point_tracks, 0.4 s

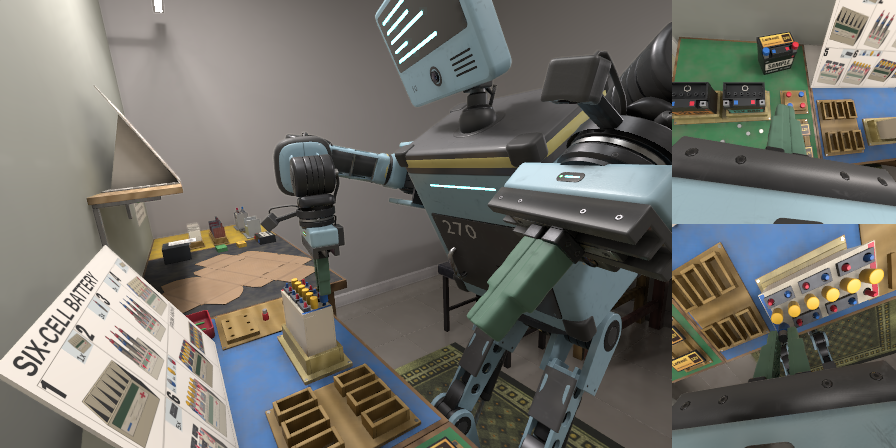R -24 118 610, 9 97 21, -27 -18 95, 11. L 110 66 228, -63 78 2, -21 -20 96, 0. Base. Camera 408, -10 -97 -22
0: (316.2, 223.4, 0.584)
1: (324.4, 288.3, 0.595)
2: (320.6, 282.3, 0.624)
10: (600.3, 183.0, 0.225)
11: (481.9, 309.4, 0.238)
12: (501.0, 322.8, 0.219)
base: (0.000, 0.000, 0.000)

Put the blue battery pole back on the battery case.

0: (316.2, 235.3, 0.590)
1: (325.8, 297.5, 0.608)
2: (320.5, 294.2, 0.624)
10: (598.8, 183.0, 0.225)
11: (480.0, 309.6, 0.237)
12: (499.4, 323.4, 0.218)
